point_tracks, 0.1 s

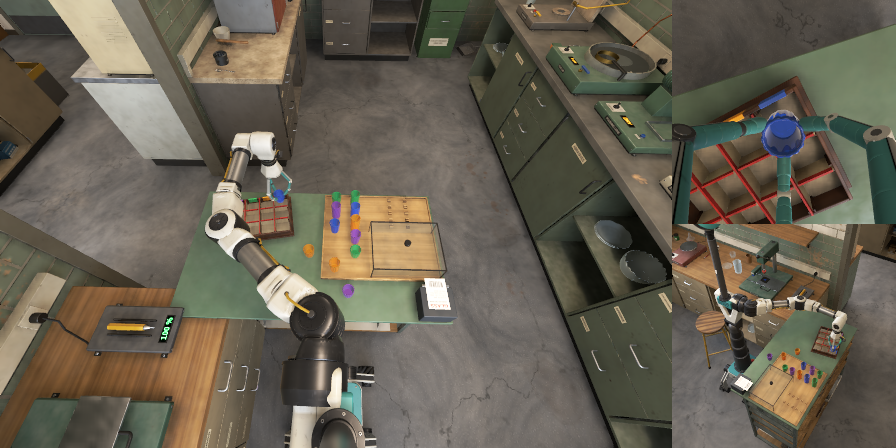R -257 -135 1208, 0 52 85, 66 64 -39, 39, tips 0 -26 199, 22 12 199, -23 13 199. Base. Head -88 58. Camera 1050, 0 -52 -85
0: (272.5, 174.8, 1.106)
1: (274.0, 189.0, 1.219)
2: (281.5, 196.8, 1.196)
3: (0.000, -0.026, 0.199)
4: (0.022, 0.012, 0.199)
5: (-0.023, 0.013, 0.199)
base: (0.000, 0.000, 0.000)
head: (-1.537, 1.013)

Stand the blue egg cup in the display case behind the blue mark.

0: (273.8, 178.9, 1.126)
1: (276.1, 193.4, 1.237)
2: (281.7, 199.2, 1.220)
3: (0.000, -0.018, 0.197)
4: (0.013, 0.005, 0.196)
5: (-0.014, 0.007, 0.196)
head: (-1.536, 1.013)
